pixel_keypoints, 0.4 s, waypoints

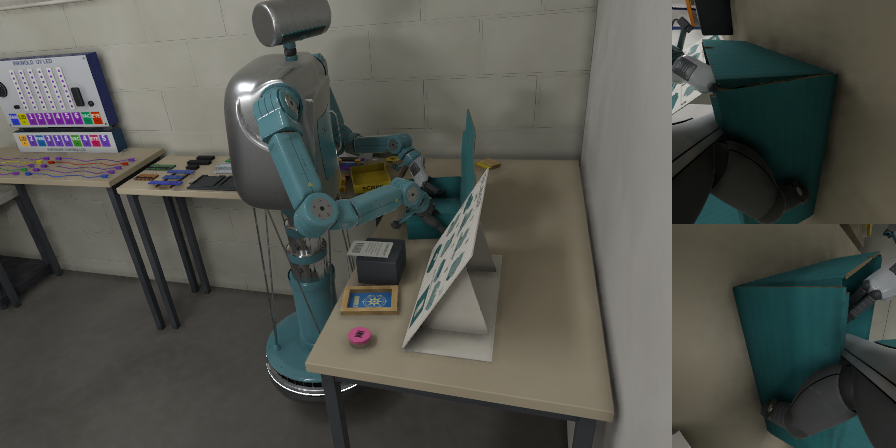R 332 21 1543, 74 67 11, 12 -29 95, 4, tips 21 38 123, 22 58 124, 5 56 124. L 355 -107 1758, 82 52 23, 15 -59 80, 3, tips 19 -30 124, 21 -48 125, 4 -47 124. Base. Camera 811, -12 -87 -47

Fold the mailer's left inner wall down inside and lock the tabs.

R581471499611512502610509496t498518492i499487495m500496498 L575431510603457505603460510t498486496i499509496m500503499 B500500500
